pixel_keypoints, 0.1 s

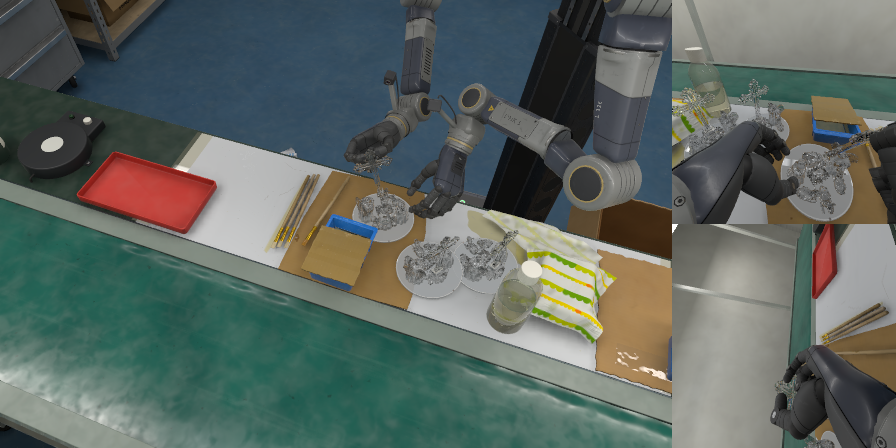R 69 -133 1049, 0 54 -84, -93 31 19, 8, tips 18 29 107, 18 62 108, 6 44 67, -10 42 59, -22 40 53. L 168 -51 1114, -59 52 62, -8 -80 59, 33, tips 15 -23 124, 21 -71 126, 4 -71 125, -12 -71 122, -28 -73 109. Camera 934, -1 -59 -81

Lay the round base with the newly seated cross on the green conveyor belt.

R530365500539398501527403499t500502498i501495498m500500499r499500500l500500500 L608424514567460511571484515t500499500i500500500m500500501r500500500l500499500
